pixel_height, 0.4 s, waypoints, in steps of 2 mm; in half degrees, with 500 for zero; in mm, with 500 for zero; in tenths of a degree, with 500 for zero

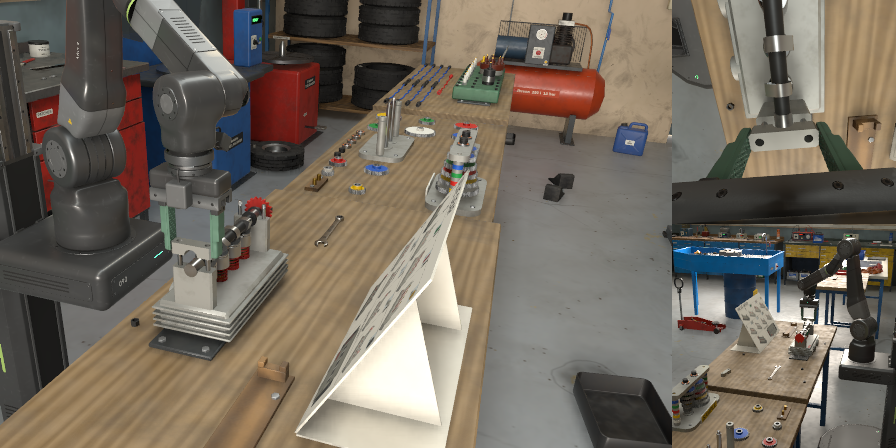R -197 416 858, 0 100 0, 96 0 -28, 67. Base. Camera 1400, 2 40 92, 100 -5 0

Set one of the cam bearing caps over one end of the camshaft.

R193253484500500500490 B500500500
